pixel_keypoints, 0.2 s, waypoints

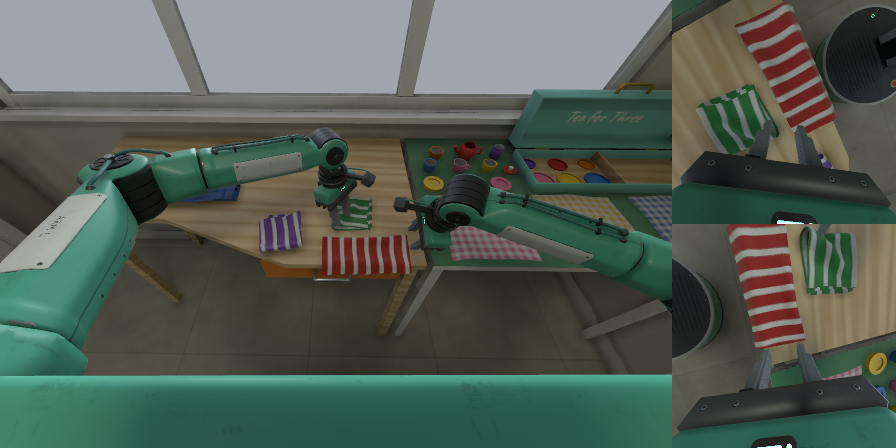R 195 33 668, -15 36 92, 0 -93 36, 38. L 15 -20 727, 16 69 71, -60 64 -48, 34. Base. Head 0 52. Camera 1395, 0 -61 -79

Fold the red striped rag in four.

R600513479576546494575511484 L501436502501497503513480500 B500500500 E499500
